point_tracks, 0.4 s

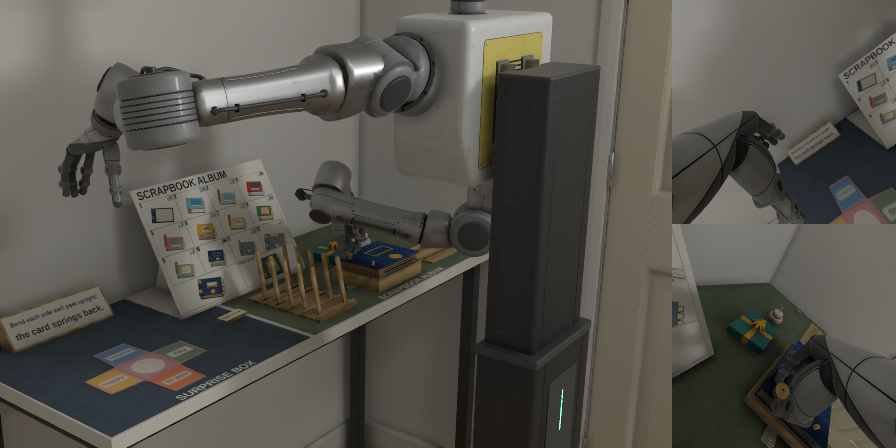R 27 70 2178, -1 96 29, 47 -25 85, 22, tips 15 31 133, 26 66 134, 7 72 134, -11 47 60. L -437 -55 1661, -1 96 29, 79 18 -59, 104, tips 9 10 133, 25 -112 135, 6 -113 135, -11 -113 131. Base. Camera 766, 0 -96 -29
0: (346.4, 204.0, 2.144)
1: (342.0, 254.2, 2.161)
2: (349.8, 249.4, 2.196)
3: (0.015, 0.031, 0.133)
4: (0.026, 0.066, 0.134)
5: (0.007, 0.072, 0.134)
6: (-0.011, 0.047, 0.060)
10: (93.9, 129.1, 1.627)
11: (120.0, 198.9, 1.625)
12: (77.7, 187.9, 1.698)
13: (0.009, 0.010, 0.133)
14: (0.025, -0.112, 0.135)
15: (0.006, -0.113, 0.135)
16: (-0.011, -0.113, 0.131)
base: (0.000, 0.000, 0.000)

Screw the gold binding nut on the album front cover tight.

0: (346.6, 202.7, 2.143)
1: (343.6, 253.5, 2.156)
2: (348.9, 247.5, 2.199)
3: (0.015, 0.030, 0.133)
4: (0.026, 0.070, 0.134)
5: (0.006, 0.077, 0.135)
6: (-0.012, 0.046, 0.060)
10: (93.6, 129.3, 1.627)
11: (119.8, 199.0, 1.625)
12: (77.6, 188.1, 1.698)
